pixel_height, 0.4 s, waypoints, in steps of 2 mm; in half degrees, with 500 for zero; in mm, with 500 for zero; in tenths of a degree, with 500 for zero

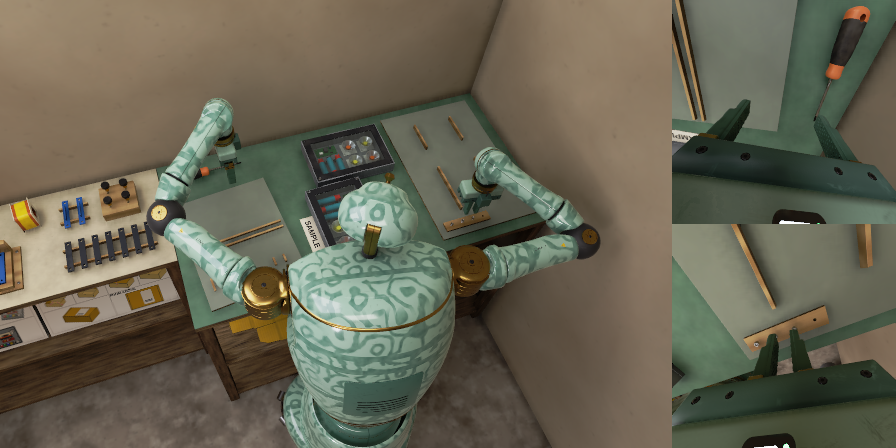R 455 1275 865, -1 100 0, 99 1 16, 18. L -252 1230 960, 0 100 0, -35 0 94, 90. Base. Camera 2138, 4 85 53, 100 -5 0

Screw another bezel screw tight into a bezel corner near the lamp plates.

R475211428500498499500 L227166454 B500500500
